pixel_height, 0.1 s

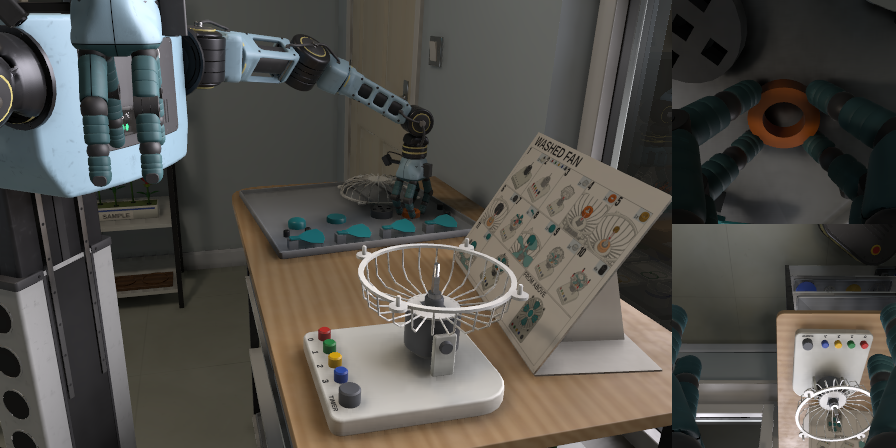R -173 112 487, 0 100 0, -25 0 97, 112, tips 19 -66 131, 19 66 131, -19 66 131, -19 -66 131. L 192 460 1366, 0 100 0, 66 0 75, 25, tips 19 21 130, 19 -21 131, -19 -21 131, -19 20 131. Base. Camera 483, 0 34 94, 100 -1 0

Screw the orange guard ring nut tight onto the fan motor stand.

R131147371i500500500 L410206028500500500485t499486495i500522491m500523491r500478491 B500500500
